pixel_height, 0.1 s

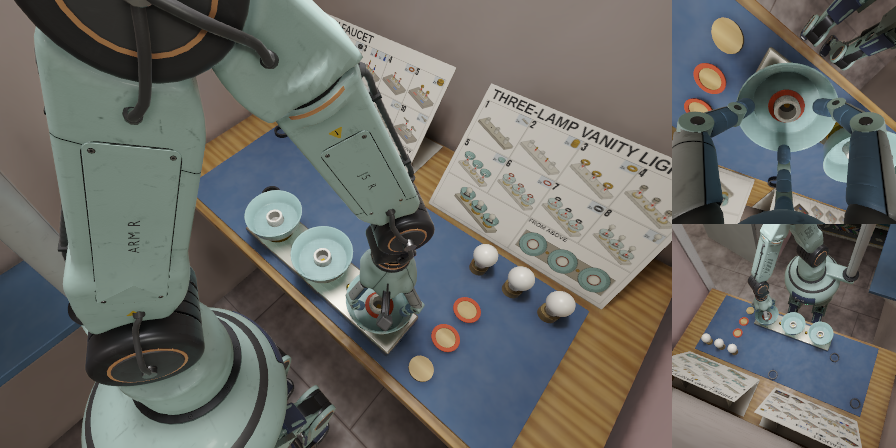R 61 616 261, -1 100 0, -78 -1 62, 74, tips 0 -46 147, 39 23 147, -39 22 147. Base. Camera 743, -4 82 57, 100 4 0

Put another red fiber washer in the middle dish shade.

R398291166500499500501t500499500i501500500m499500500 B500500500
